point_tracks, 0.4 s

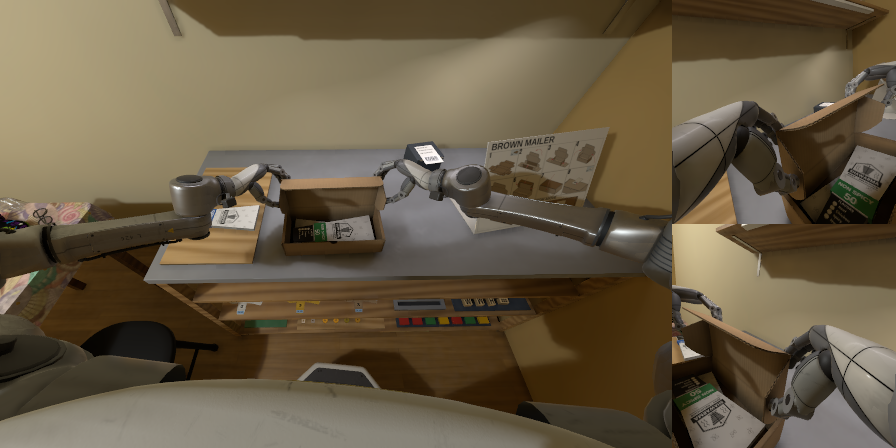R 137 -103 693, -58 39 72, -38 -91 19, 56, tips 13 14 134, 25 87 136, 7 87 135, -11 88 131. L -158 -92 685, 57 35 75, -31 93 -21, 57, tips 13 -14 134, 25 -87 136, 6 -87 135, -11 -88 131. Base. Head 5 53. Camera 1491, 0 -60 -80
0: (414.8, 164.9, 0.608)
1: (386.8, 199.4, 0.686)
2: (376.0, 176.7, 0.701)
3: (0.013, 0.014, 0.134)
4: (0.025, 0.087, 0.136)
5: (0.007, 0.087, 0.135)
6: (-0.011, 0.088, 0.131)
10: (245.9, 170.0, 0.595)
11: (276.2, 203.5, 0.677)
12: (285.5, 179.6, 0.693)
13: (0.013, -0.014, 0.134)
14: (0.025, -0.087, 0.136)
15: (0.006, -0.087, 0.135)
16: (-0.011, -0.088, 0.131)
base: (0.000, 0.000, 0.000)
head: (0.089, 0.921)

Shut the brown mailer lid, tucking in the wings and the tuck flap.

0: (410.3, 168.0, 0.603)
1: (382.4, 201.7, 0.684)
2: (371.7, 178.3, 0.696)
10: (251.3, 173.0, 0.591)
11: (281.1, 205.5, 0.676)
12: (290.3, 181.2, 0.689)
14: (0.025, -0.088, 0.136)
16: (-0.011, -0.087, 0.131)
head: (0.091, 0.920)
